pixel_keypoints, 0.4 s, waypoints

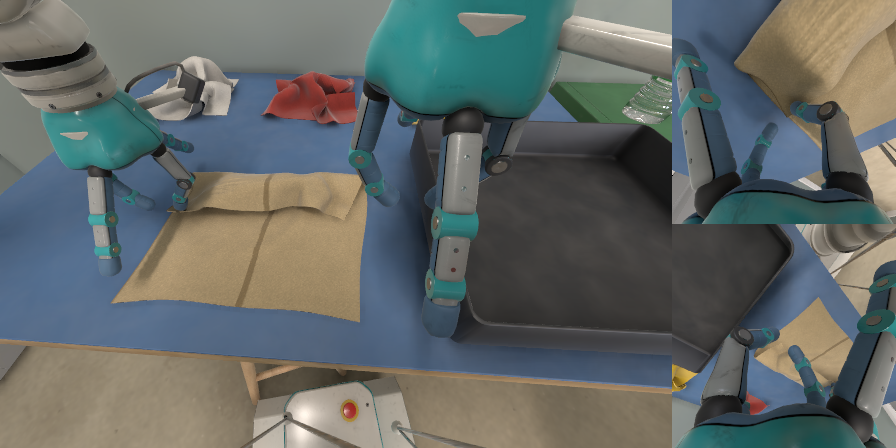R 58 -23 190, 1 62 78, -100 -7 6, 18, tips 0 -16 123, 96 0 108, 0 16 123, -92 0 112. L -210 -27 309, 0 62 78, 100 1 -1, 24, tips 0 19 123, 95 0 110, 0 -19 123, -96 0 108. Base. Head -9 52. Camera 253, 0 -62 -79

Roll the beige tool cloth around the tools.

R650126498605455499547450500t500500500i500500501m500501500r497500497 L126216291274411383220430335t500501500i502500498m500500500r500500500 B500500500
